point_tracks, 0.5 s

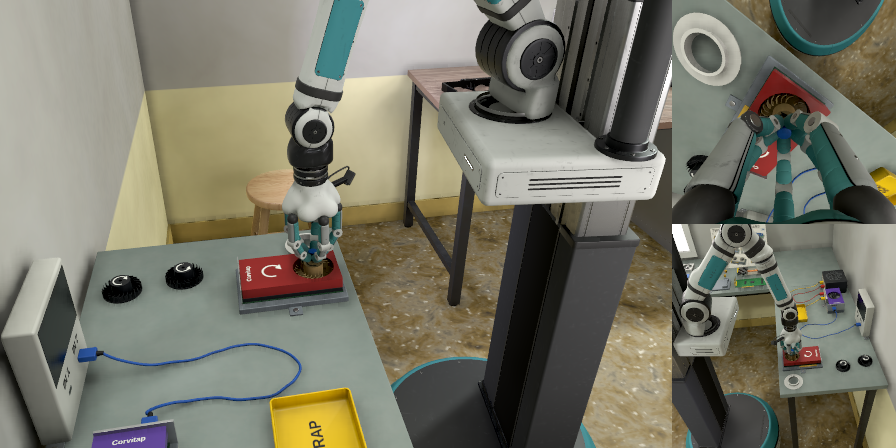R -43 50 1098, 0 86 51, -13 51 -85, 12, tips 0 -13 147, 13 -4 147, 9 11 147, -9 11 147, -13 -4 146. Base. Camera 686, 0 -86 -52
0: (310.3, 193.0, 1.036)
1: (313.3, 245.5, 1.111)
2: (310.4, 254.9, 1.084)
3: (0.000, -0.013, 0.147)
4: (0.013, -0.004, 0.147)
5: (0.009, 0.011, 0.147)
6: (-0.009, 0.011, 0.147)
7: (-0.013, -0.004, 0.146)
base: (0.000, 0.000, 0.000)

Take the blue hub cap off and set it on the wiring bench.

0: (304.9, 181.4, 1.006)
1: (307.8, 237.8, 1.077)
2: (305.9, 243.7, 1.060)
3: (0.000, 0.005, 0.135)
4: (-0.012, 0.005, 0.129)
5: (-0.007, -0.010, 0.129)
6: (0.008, -0.010, 0.129)
7: (0.010, 0.003, 0.130)
